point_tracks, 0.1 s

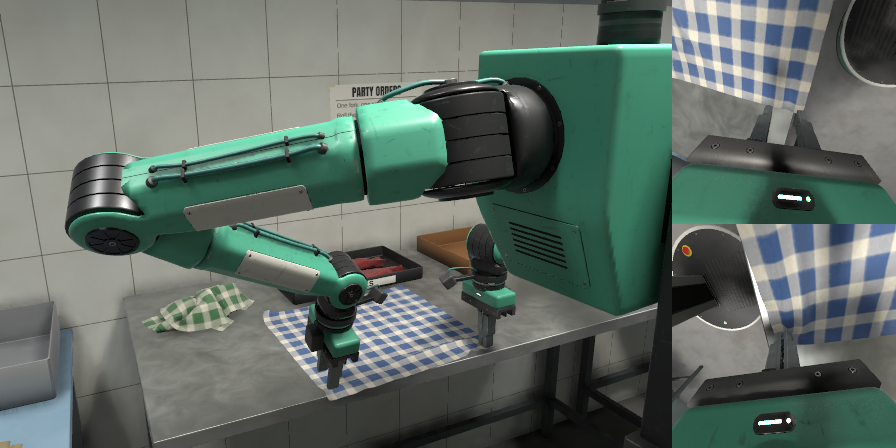R 309 239 1170, 3 96 27, -43 -23 87, 2. L -14 265 1007, -9 85 52, 41 51 -76, 34. Base. Camera 567, -3 -96 -27
0: (487.4, 284.6, 1.137)
1: (488.4, 341.0, 1.160)
2: (481.4, 336.7, 1.179)
10: (333.3, 320.6, 0.945)
11: (333.2, 383.0, 0.987)
12: (320.9, 361.6, 1.028)
base: (0.000, 0.000, 0.000)

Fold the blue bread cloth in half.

0: (487.4, 285.2, 1.138)
1: (488.7, 341.7, 1.160)
2: (481.1, 337.0, 1.181)
10: (341.0, 329.7, 0.924)
11: (336.6, 387.0, 0.980)
12: (324.6, 362.5, 1.017)
